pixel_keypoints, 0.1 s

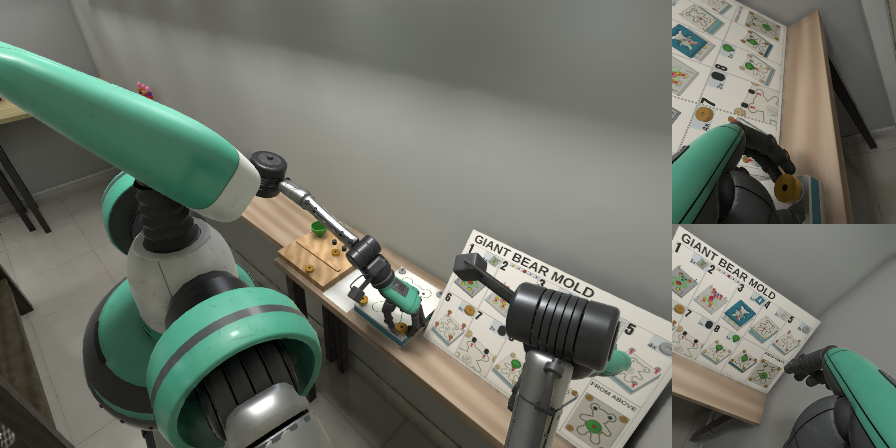R 262 190 467, 3 80 60, 83 -35 43, 96, tips 15 -12 123, 21 106 124, 4 106 125, -13 107 122, -28 104 102. L 156 249 901, 2 80 60, -92 -21 32, 28, tips 15 -25 124, 23 -69 125, 6 -68 125, -10 -40 62, -22 -40 56. Base. Camera 810, -3 -80 -60

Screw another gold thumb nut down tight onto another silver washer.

R741632499 L569601498553653489575651508t500500500i500501500m500501500r500500502l500500501 B500500500
